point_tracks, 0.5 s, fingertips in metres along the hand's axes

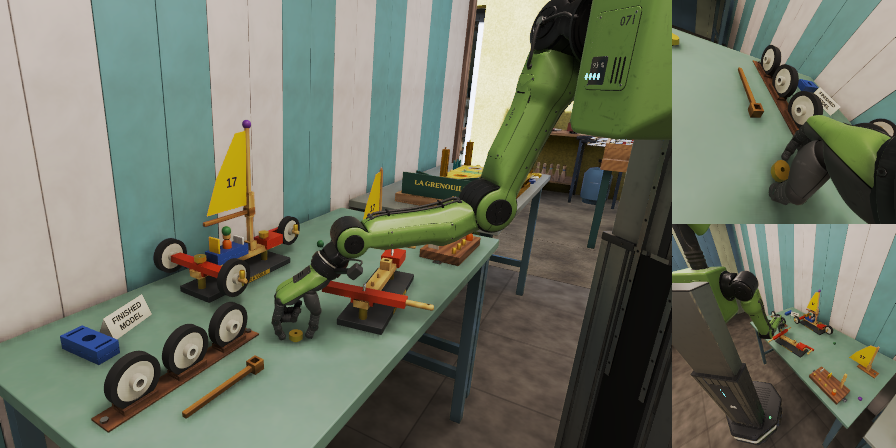R -80 216 878, -3 95 31, -99 2 -14, 23, tips 15 20 124, 15 73 126, 6 43 74, -10 40 66. Base. Camera 493, 3 -95 -31
0: (294.5, 276.6, 0.841)
1: (305.4, 331.2, 0.881)
2: (283.7, 332.3, 0.875)
3 thumb: (0.015, 0.020, 0.124)
4 index: (0.015, 0.073, 0.126)
5 middle: (0.006, 0.043, 0.074)
6 ring: (-0.010, 0.040, 0.066)
base: (0.000, 0.000, 0.000)

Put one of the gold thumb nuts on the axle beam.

0: (294.5, 276.6, 0.841)
1: (302.4, 331.3, 0.880)
2: (286.7, 332.2, 0.876)
3 thumb: (0.015, 0.028, 0.125)
4 index: (0.015, 0.063, 0.126)
6 ring: (-0.010, 0.040, 0.067)
